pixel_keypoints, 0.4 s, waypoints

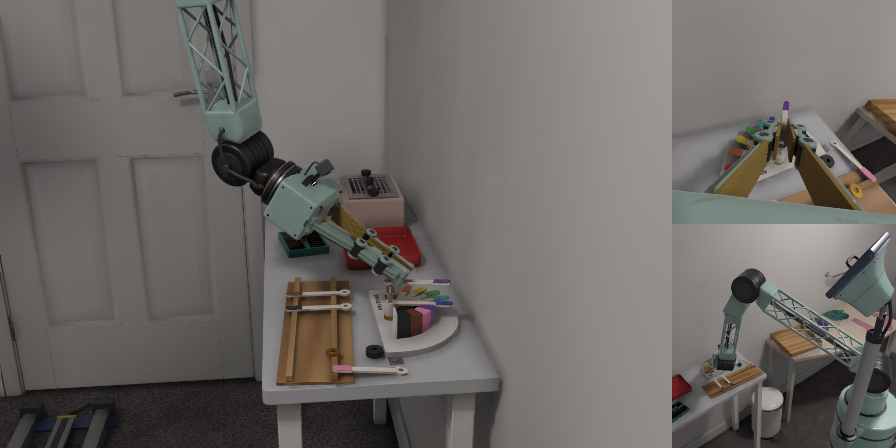R 105 77 1336, 80 58 -13, -39 33 -86, 10. Base. Camera 649, -2 -94 -35

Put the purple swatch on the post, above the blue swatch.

R504510500562566500557574503 B500500500
